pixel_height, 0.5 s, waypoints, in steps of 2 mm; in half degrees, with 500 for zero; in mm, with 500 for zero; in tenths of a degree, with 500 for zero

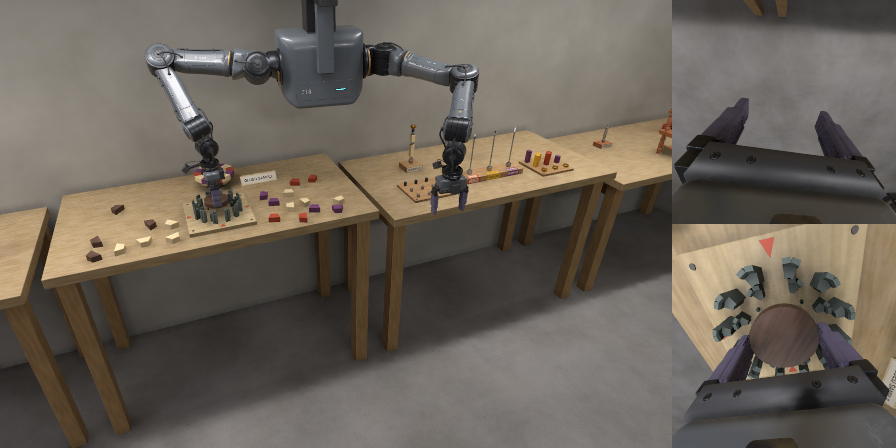R -477 842 1609, 0 100 1, -36 0 93, 90. L 381 817 1459, 0 100 0, 97 0 22, 94. Base. Camera 1782, -1 51 86, 100 2 0

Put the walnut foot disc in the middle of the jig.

R216205452500500500490 L447207482 B500500500
